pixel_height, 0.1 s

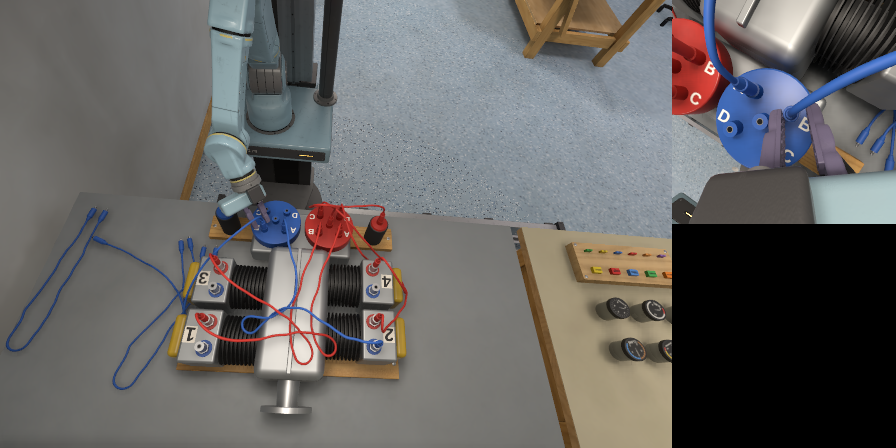R -108 707 378, 38 77 -51, -79 -2 -62, 21. Base. Camera 883, 9 88 46, 99 -10 0

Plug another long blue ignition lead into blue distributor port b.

R261211192500500499500 B500500500
